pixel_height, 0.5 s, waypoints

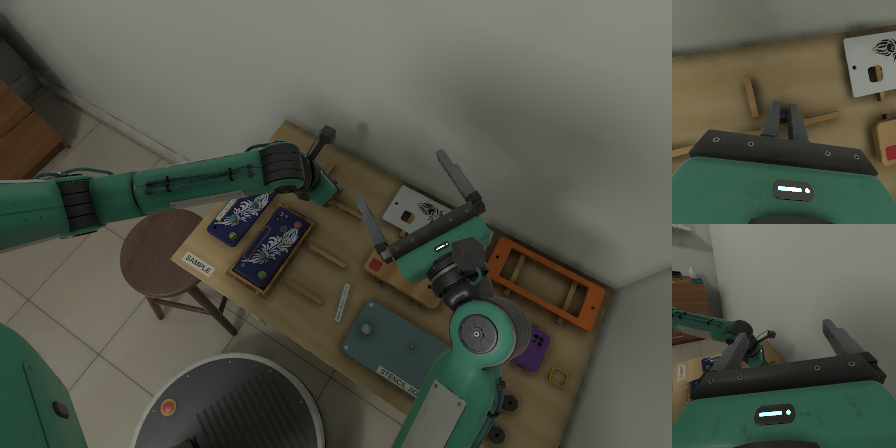R 84 462 262, -39 6 92, 86 -34 39, 110. L -11 776 431, 43 86 29, 60 -3 -80, 13. Base. Camera 804, -1 91 40, 100 1 0

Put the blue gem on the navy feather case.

R398201327539504405500 L338189088449494500496 B500500500
